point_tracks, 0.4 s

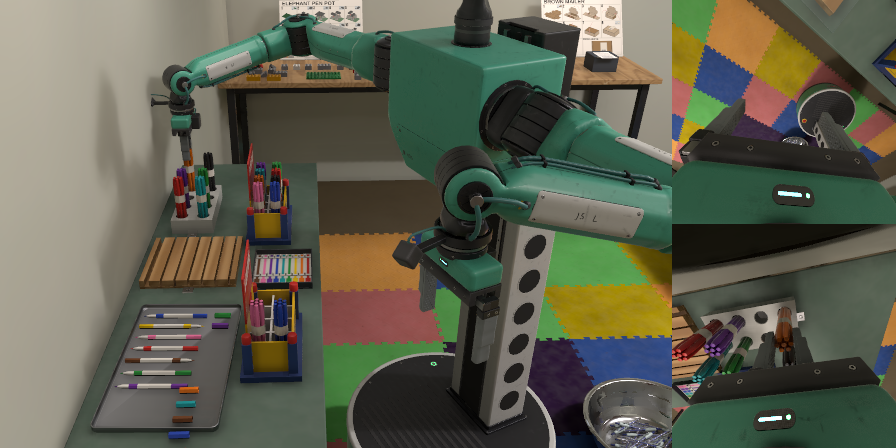R -415 -197 1821, 0 88 48, -4 -48 88, 25. L 154 135 860, 0 88 48, -44 -43 79, 110. Base. Camera 850, 0 -88 -48
0: (181.5, 111.4, 1.763)
1: (185.0, 155.8, 1.801)
2: (187.5, 149.5, 1.841)
10: (460.0, 246.8, 0.802)
11: (424.6, 299.2, 0.911)
12: (482.0, 354.0, 0.809)
base: (0.000, 0.000, 0.000)

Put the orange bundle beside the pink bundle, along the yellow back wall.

0: (177.9, 77.9, 1.715)
1: (182.3, 122.6, 1.764)
2: (183.5, 120.0, 1.782)
10: (460.5, 246.8, 0.802)
11: (425.0, 299.1, 0.911)
12: (482.3, 354.1, 0.809)
